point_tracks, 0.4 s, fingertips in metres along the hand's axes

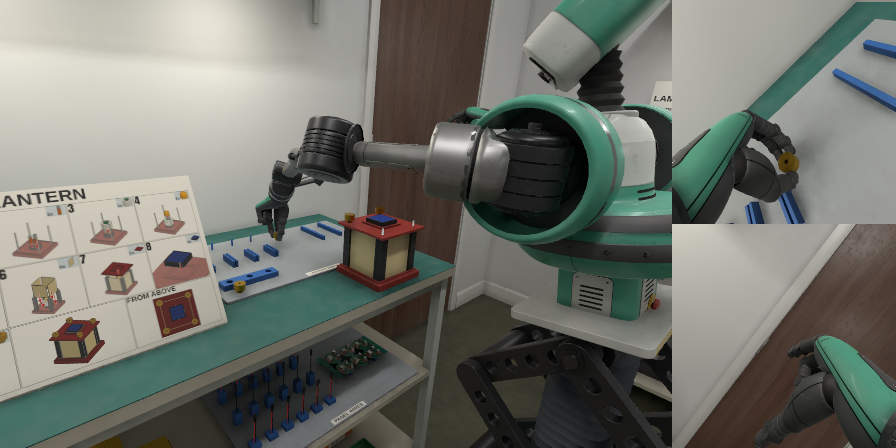R 395 -289 1245, -43 56 71, -45 -81 37, 72, tips 16 -12 123, 15 106 123, 6 44 74, -10 40 66, -21 39 59. L -168 29 1097, -3 95 31, 52 28 -81, 17, tips 14 -28 124, 24 -61 126, 6 -60 125, -10 -42 56, -22 -41 51. Base. Camera 416, 4 -95 -30
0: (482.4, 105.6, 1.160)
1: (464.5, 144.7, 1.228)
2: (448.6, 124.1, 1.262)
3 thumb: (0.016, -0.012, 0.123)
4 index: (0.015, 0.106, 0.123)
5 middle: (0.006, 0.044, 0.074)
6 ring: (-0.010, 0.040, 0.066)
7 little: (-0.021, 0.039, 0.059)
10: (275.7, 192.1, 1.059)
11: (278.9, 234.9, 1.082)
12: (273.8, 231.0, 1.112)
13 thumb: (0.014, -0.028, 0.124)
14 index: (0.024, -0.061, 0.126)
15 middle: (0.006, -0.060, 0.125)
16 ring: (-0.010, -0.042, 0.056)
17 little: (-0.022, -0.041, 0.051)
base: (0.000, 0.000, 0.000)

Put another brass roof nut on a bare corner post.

0: (482.8, 105.5, 1.159)
1: (464.9, 144.6, 1.227)
2: (449.0, 124.0, 1.261)
10: (302.3, 176.8, 1.015)
11: (304.8, 220.9, 1.045)
12: (299.6, 218.9, 1.060)
13 thumb: (0.017, -0.049, 0.118)
14 index: (0.023, -0.050, 0.122)
15 middle: (0.006, -0.051, 0.121)
16 ring: (-0.011, -0.044, 0.055)
17 little: (-0.021, -0.041, 0.052)
